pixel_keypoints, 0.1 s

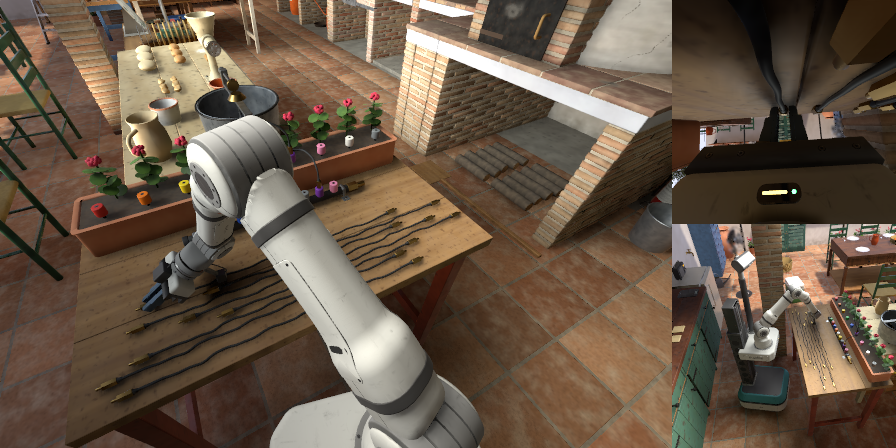R -436 184 708, -74 66 15, 45 64 -63, 14. Base. Camera 1447, 0 -70 -71

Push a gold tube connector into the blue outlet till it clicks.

R348567503315610498315620510 B500500500
